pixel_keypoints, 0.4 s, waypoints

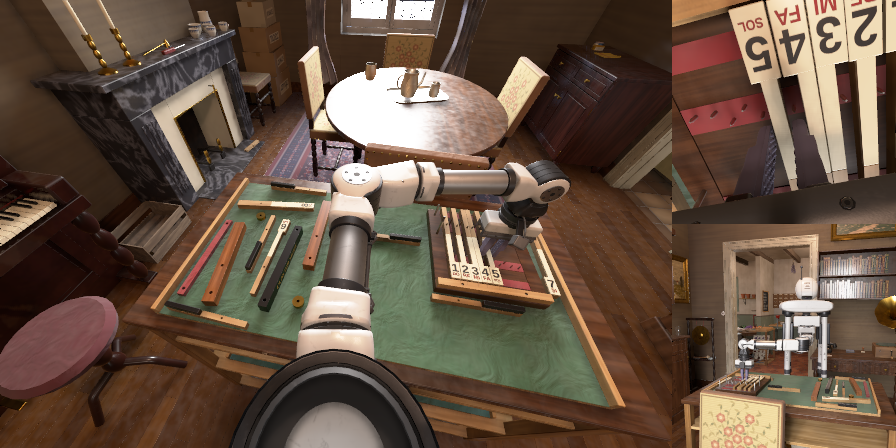R 398 70 637, 0 67 74, -98 -13 12, 17. Base. Head -1 47. Camera 576, 0 -68 -74

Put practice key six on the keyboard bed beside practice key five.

R677481475661533478643529479 B501499501 E501499
